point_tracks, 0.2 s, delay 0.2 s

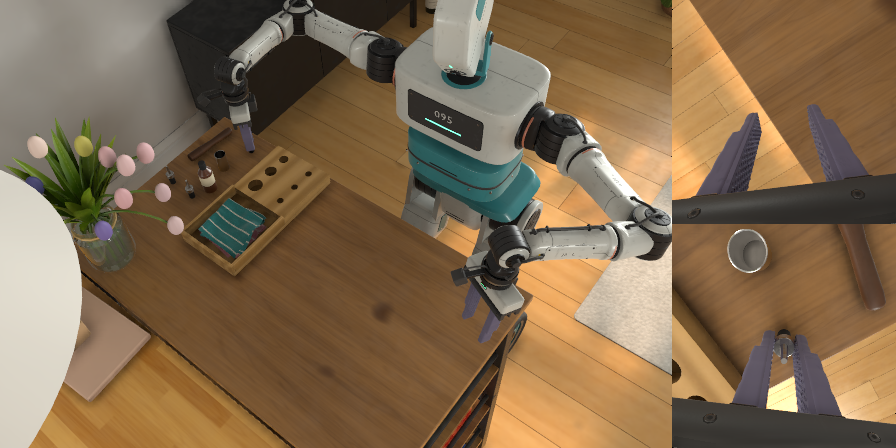R -242 -227 1911, 9 60 80, -18 -78 60, 20. L 291 209 1418, -7 65 75, -43 -70 57, 51. Base. Camera 2344, -9 -60 -80
0: (239.6, 110.3, 1.815)
1: (249.0, 146.7, 1.899)
2: (247.4, 136.5, 1.923)
10: (489.4, 290.2, 1.327)
11: (466.5, 310.5, 1.438)
12: (485.1, 337.4, 1.398)
base: (0.000, 0.000, 0.000)

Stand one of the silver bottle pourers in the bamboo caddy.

0: (238.2, 101.7, 1.788)
1: (247.4, 136.5, 1.877)
2: (246.6, 131.4, 1.890)
